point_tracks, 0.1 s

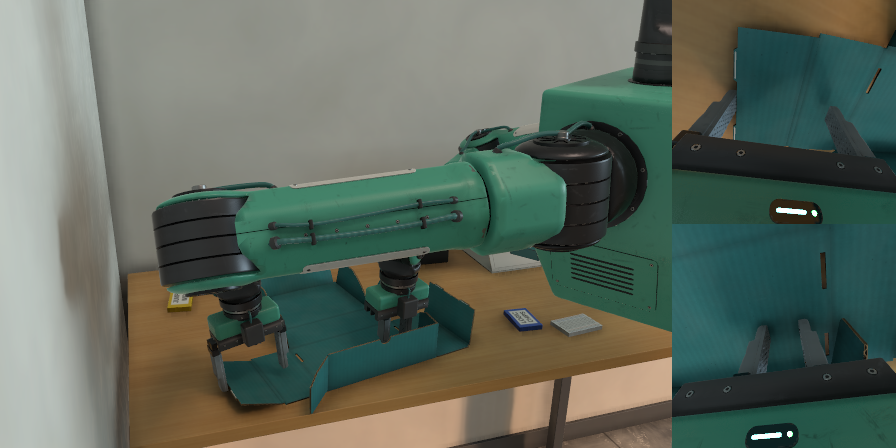R 109 223 1238, -3 91 40, 88 -17 45, 33. L -141 252 1122, 9 92 39, 87 -26 41, 100. Base. Camera 649, 0 -94 -34
0: (396.9, 285.2, 1.189)
1: (380.7, 344.5, 1.226)
2: (404.4, 337.4, 1.249)
10: (241.8, 309.4, 1.075)
11: (284.1, 357.9, 1.147)
12: (219.1, 382.9, 1.097)
base: (0.000, 0.000, 0.000)

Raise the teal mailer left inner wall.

0: (395.7, 285.8, 1.190)
1: (379.5, 345.1, 1.226)
2: (403.4, 337.9, 1.250)
10: (244.9, 315.9, 1.083)
11: (283.3, 366.7, 1.153)
12: (218.3, 388.5, 1.101)
base: (0.000, 0.000, -0.001)
